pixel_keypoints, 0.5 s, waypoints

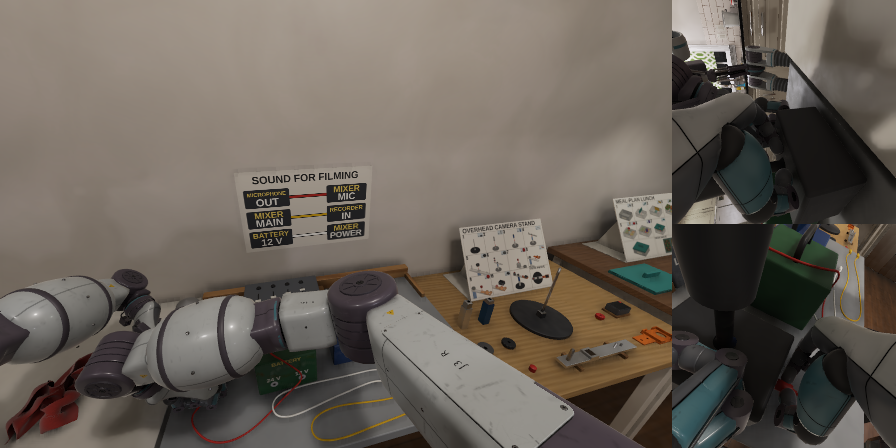R -321 426 616, -20 85 49, 95 5 30, 0, tips 22 43 133, 27 70 136, 9 56 79. L -367 335 680, 79 45 41, -23 -40 89, 12, tips 24 -35 133, 26 -81 135, 9 -54 93. Base. Head -14 24. Camera 665, 0 -91 -41

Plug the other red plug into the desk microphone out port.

R361723507357767504371764508t500499500i500501500m500500501 L308672498361681503357701493t502501501i499494503m500500500 B500500500
